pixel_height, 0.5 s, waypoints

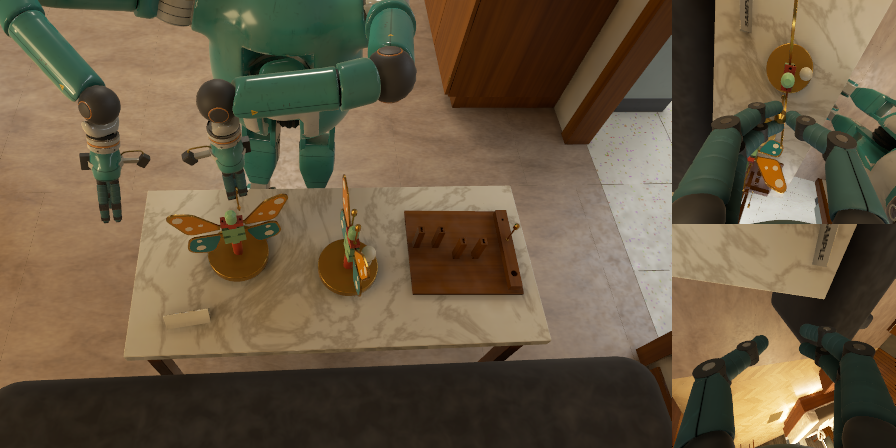R -420 969 581, -10 90 -41, 33 -36 -87, 34, tips 0 -26 145, 12 25 147, -12 25 147. L -154 899 601, 2 100 -6, -30 6 95, 0, tips 0 9 145, 12 -10 146, -12 -7 146. Base. Camera 1193, 5 86 50, 100 -6 0

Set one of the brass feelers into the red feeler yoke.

R110208224500500500501t500500500i500501500m500500500 L234188285500500500499t500493497i500508497m500505498 B500500500
